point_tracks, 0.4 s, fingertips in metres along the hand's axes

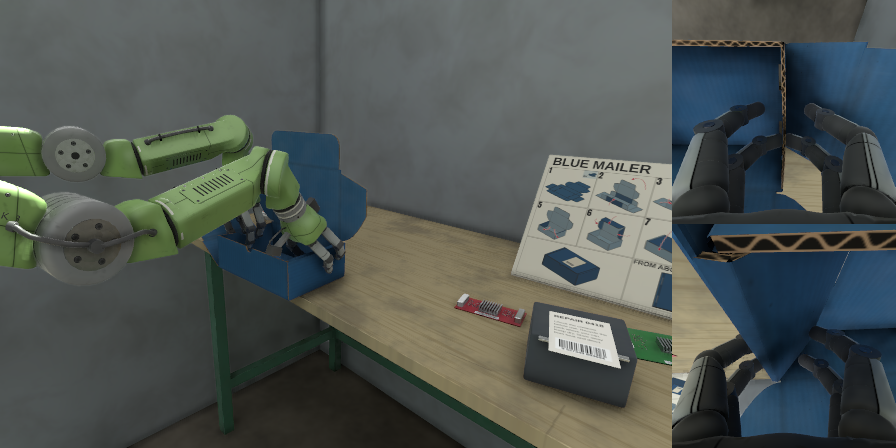R -28 73 855, 36 65 67, -75 -22 62, 47, tips 18 -27 147, 18 36 147, -18 25 147, -18 -27 147. L -222 37 985, 5 94 35, -73 -20 65, 43, tips 18 30 146, 18 -29 147, -18 -6 139, -18 7 139. Base. Camera 1165, 1 -96 -28
0: (298.5, 220.5, 0.774)
1: (333.7, 261.0, 0.834)
2: (310.9, 252.4, 0.876)
3 thumb: (0.018, -0.027, 0.147)
4 index: (0.018, 0.036, 0.147)
5 middle: (-0.018, 0.025, 0.147)
6 ring: (-0.018, -0.027, 0.147)
10: (239.3, 191.3, 0.943)
11: (238.2, 235.0, 1.005)
12: (253.1, 240.8, 0.964)
13 thumb: (0.018, 0.030, 0.146)
14 index: (0.018, -0.029, 0.147)
15 middle: (-0.018, -0.006, 0.139)
16 ring: (-0.018, 0.007, 0.139)
base: (0.000, 0.000, 0.000)

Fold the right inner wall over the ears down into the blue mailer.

0: (292.1, 232.1, 0.773)
1: (334.7, 265.7, 0.832)
2: (312.4, 258.0, 0.877)
3 thumb: (0.018, -0.029, 0.147)
4 index: (0.018, 0.035, 0.147)
5 middle: (-0.018, 0.017, 0.147)
6 ring: (-0.018, -0.029, 0.147)
10: (239.6, 192.6, 0.945)
11: (238.2, 236.3, 1.006)
12: (253.1, 242.2, 0.965)
13 thumb: (0.018, 0.030, 0.147)
14 index: (0.018, -0.030, 0.147)
15 middle: (-0.018, 0.007, 0.132)
16 ring: (-0.018, -0.006, 0.133)
